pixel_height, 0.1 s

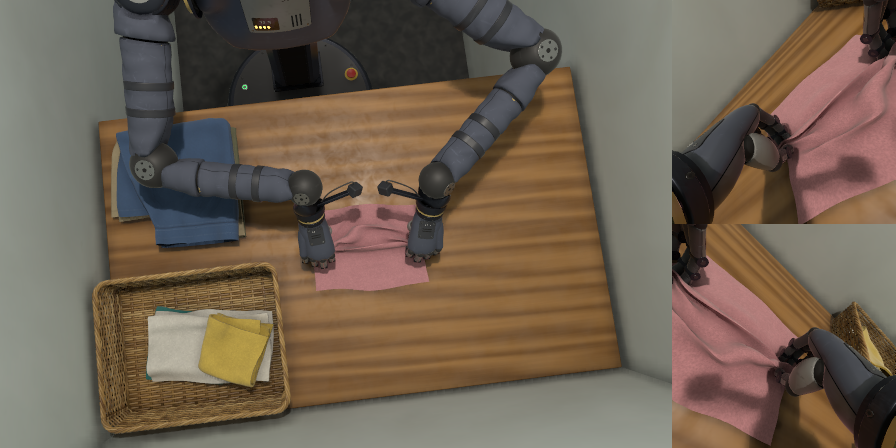R -23 1153 55, 1 100 -6, 20 -6 -98, 6, tips 17 40 122, 21 62 124, 4 62 124, -13 59 122, -28 61 109. L 181 1153 66, 0 100 -6, 8 6 100, 5, tips 16 -40 122, 21 -61 125, 4 -60 125, -13 -55 122, -28 -57 109. Base. Camera 1169, 0 100 10, 100 0 0

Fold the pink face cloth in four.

R324247023499500500494t500508497i500494498m500498500r500500500l500500500 L411241024499500500495t500490497i499509497m500504499r500500500l500499500 B500500500
